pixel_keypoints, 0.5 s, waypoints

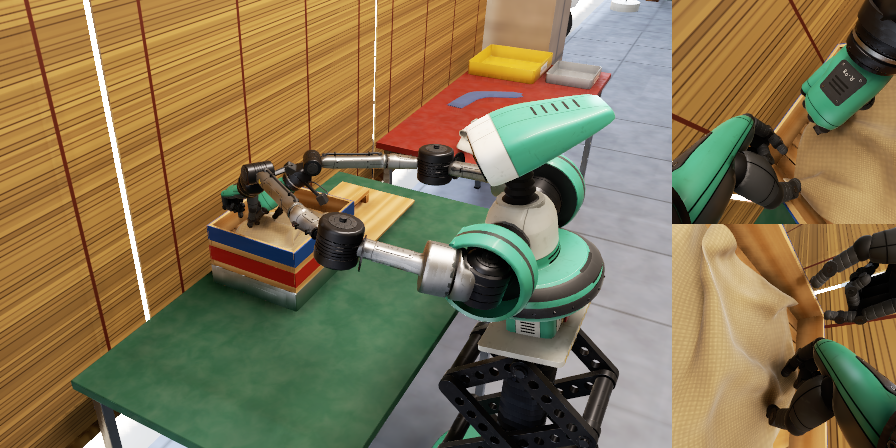R -197 -15 1887, -29 54 79, -81 30 -50, 26, tips 15 18 124, 15 75 125, 6 43 74, -10 41 66, -22 39 59. L -239 -16 1756, -4 82 57, 57 49 -66, 22, tips 15 -21 124, 15 -73 125, 6 -43 74, -10 -40 66, -22 -39 60. Base. Camera 1095, -1 -86 -51

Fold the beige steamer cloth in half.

R439454500436488499424493501t500505500i500493500m500500500r500500500l500500500 L407431500414496498404483501t500500500i499499500m500500500r500500500l500500500 B500500500
